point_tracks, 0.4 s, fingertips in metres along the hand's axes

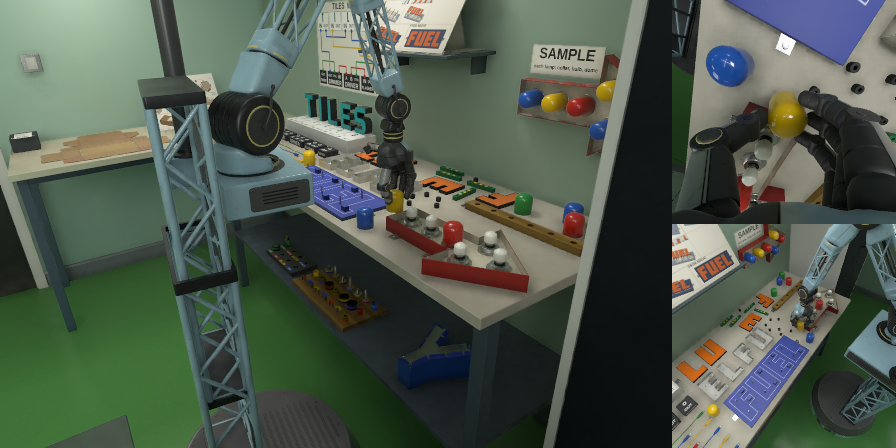R 183 -94 1475, 7 89 44, 60 -39 70, 49, tips 0 -32 175, 30 26 177, 0 40 179, -30 27 177. Camera 630, -4 -91 -42
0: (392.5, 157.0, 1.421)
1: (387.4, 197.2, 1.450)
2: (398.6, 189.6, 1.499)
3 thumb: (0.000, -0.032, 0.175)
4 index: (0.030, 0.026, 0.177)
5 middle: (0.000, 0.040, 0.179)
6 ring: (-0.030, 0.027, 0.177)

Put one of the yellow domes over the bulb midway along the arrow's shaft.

0: (407.6, 142.3, 1.340)
1: (403.0, 184.4, 1.374)
2: (412.1, 178.4, 1.412)
3 thumb: (0.000, -0.033, 0.176)
4 index: (0.030, 0.032, 0.178)
5 middle: (0.000, 0.031, 0.178)
6 ring: (-0.030, 0.031, 0.178)
